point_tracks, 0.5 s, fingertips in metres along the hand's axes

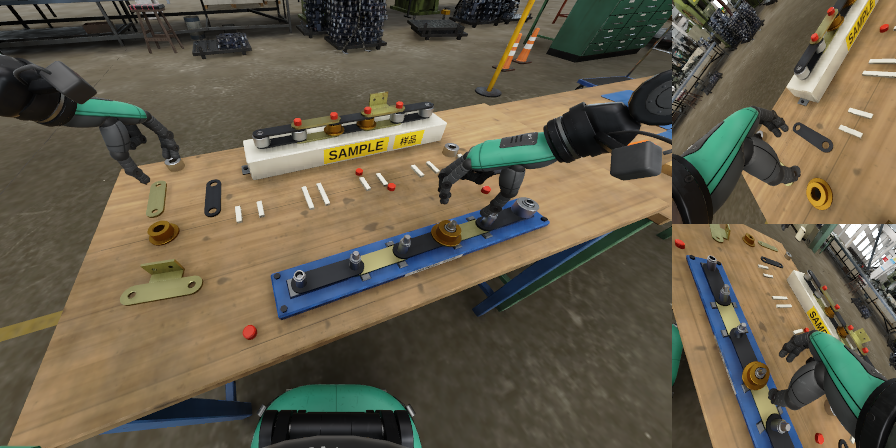R 233 -38 400, -2 64 77, -84 -42 33, 53, tips 15 13 124, 24 81 125, 6 81 125, -10 40 66, -21 39 60. L -332 -111 413, -1 63 78, -18 77 -62, 58, tips 15 -11 125, 24 -85 125, 6 -83 125, -10 -40 66, -21 -39 60. Base. Head 0 40. Camera 390, 0 -64 -77
0: (505.8, 139.6, 0.308)
1: (487.0, 209.8, 0.388)
2: (444.8, 193.9, 0.412)
3 thumb: (0.015, 0.013, 0.124)
4 index: (0.024, 0.081, 0.125)
5 middle: (0.006, 0.081, 0.125)
6 ring: (-0.010, 0.040, 0.066)
7 little: (-0.021, 0.039, 0.060)
10: (103.5, 92.8, 0.320)
11: (140.3, 176.5, 0.389)
12: (168.8, 151.0, 0.437)
13 thumb: (0.015, -0.011, 0.125)
14 index: (0.024, -0.085, 0.125)
15 middle: (0.006, -0.083, 0.125)
16 ring: (-0.010, -0.040, 0.066)
17 little: (-0.021, -0.039, 0.060)
base: (0.000, 0.000, 0.000)
head: (0.002, 0.697)

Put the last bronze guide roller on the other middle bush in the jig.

0: (530.7, 101.3, 0.304)
1: (504.4, 183.7, 0.379)
2: (466.3, 162.3, 0.416)
7 little: (-0.021, 0.039, 0.059)
10: (89.9, 150.6, 0.335)
11: (125.2, 218.9, 0.408)
12: (158.9, 193.6, 0.450)
13 thumb: (0.015, -0.013, 0.124)
14 index: (0.023, -0.081, 0.125)
15 middle: (0.006, -0.081, 0.125)
17 little: (-0.021, -0.039, 0.059)
